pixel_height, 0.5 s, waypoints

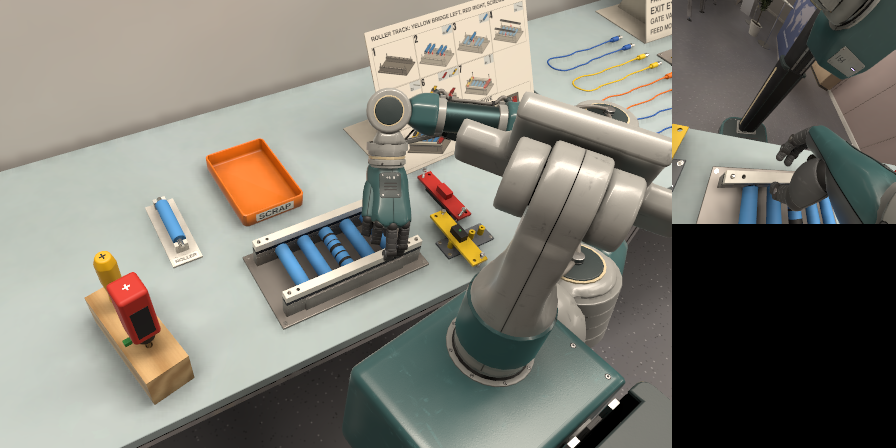R 135 769 639, 0 100 0, 6 0 -100, 29, tips 14 25 125, 24 69 126, 6 69 125, -10 40 66, -21 39 59. Base. Camera 865, 4 75 66, 100 -6 0

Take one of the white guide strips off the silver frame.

R355262068500449500499t500500500i500500500m500500501l499500499 B500500500
